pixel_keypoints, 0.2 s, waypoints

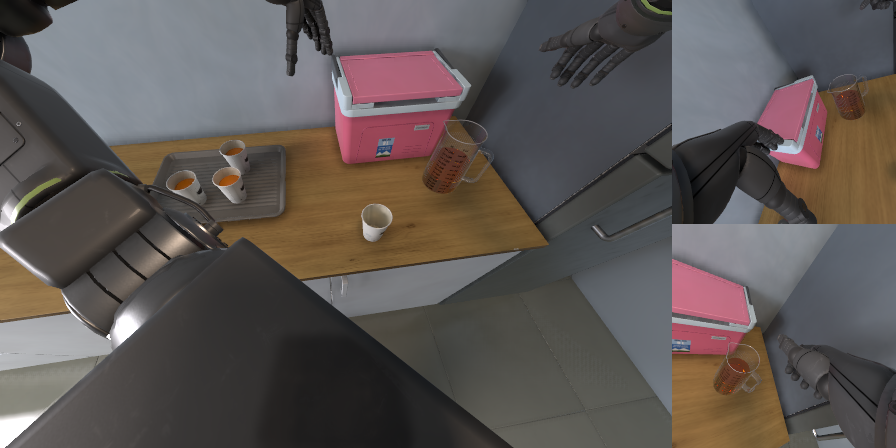R 322 -199 336, -8 50 86, 59 -68 44, 0, tips 54 80 66, 20 67 88, 4 71 93, -11 66 89, -26 58 77. L -45 -288 389, 6 57 82, -59 68 -43, 81, tips 13 10 103, 18 -89 104, 3 -90 105, -11 -90 102, -24 -88 86. Camera 540, 0 -54 -84

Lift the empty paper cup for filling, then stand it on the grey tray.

R813207661701328622703320620t499500500i500500500m500500500r500500500l500500500 L469172647477318588508282575
